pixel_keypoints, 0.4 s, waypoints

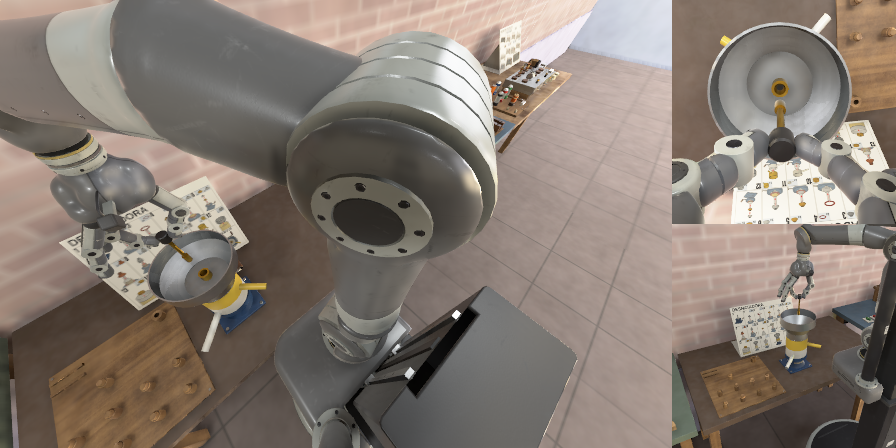R -348 21 442, -3 60 80, -84 41 -35, 16, tips 0 -23 175, 30 95 176, 0 17 177, -30 95 176. Base. Camera 793, 0 -59 -80

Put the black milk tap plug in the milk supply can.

R296471577340525553329532565t500509497i500500500m500487495r500500500 B500500500
